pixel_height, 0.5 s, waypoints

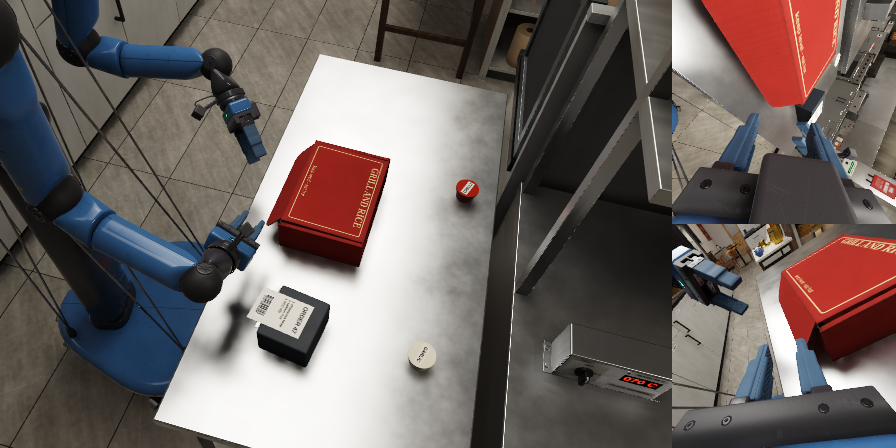R -129 957 693, 30 36 88, 87 29 -41, 30. L -131 926 865, 43 57 -70, 30 -82 -48, 59. Base. Camera 1067, 5 81 59, 100 -6 0

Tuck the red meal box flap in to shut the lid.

R260229043500500500500 L256154139500500500500 B501500500
